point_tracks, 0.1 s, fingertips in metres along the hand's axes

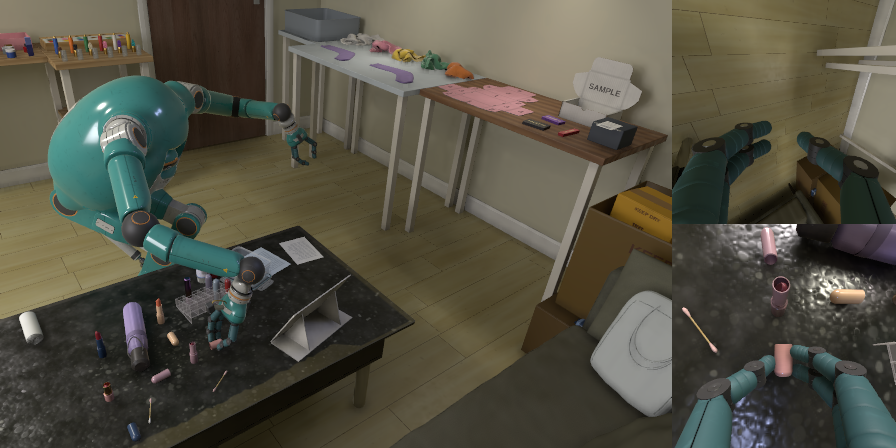R -319 316 1370, -43 84 32, -60 -54 60, 15, tips 0 -17 146, 12 15 146, -12 15 147. L -112 -274 2125, 43 70 56, 77 -61 17, 27, tips 0 23 145, 12 -21 146, -12 -21 146. Base. Camera 1438, 6 -86 -51
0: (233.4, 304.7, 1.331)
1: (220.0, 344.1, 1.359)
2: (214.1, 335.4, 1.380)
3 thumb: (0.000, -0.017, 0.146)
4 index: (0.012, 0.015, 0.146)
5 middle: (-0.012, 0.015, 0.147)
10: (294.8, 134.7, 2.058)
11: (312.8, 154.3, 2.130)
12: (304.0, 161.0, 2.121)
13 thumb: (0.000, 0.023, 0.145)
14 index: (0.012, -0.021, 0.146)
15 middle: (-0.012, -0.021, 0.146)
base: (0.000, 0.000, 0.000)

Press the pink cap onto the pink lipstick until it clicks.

0: (228.1, 294.5, 1.302)
1: (212.1, 333.1, 1.332)
2: (209.8, 328.1, 1.347)
3 thumb: (0.000, -0.010, 0.143)
4 index: (0.012, 0.011, 0.145)
5 middle: (-0.012, 0.009, 0.145)
10: (294.7, 134.7, 2.058)
11: (312.9, 154.3, 2.130)
12: (303.9, 161.0, 2.121)
13 thumb: (0.000, 0.024, 0.145)
14 index: (0.012, -0.022, 0.146)
15 middle: (-0.012, -0.022, 0.146)
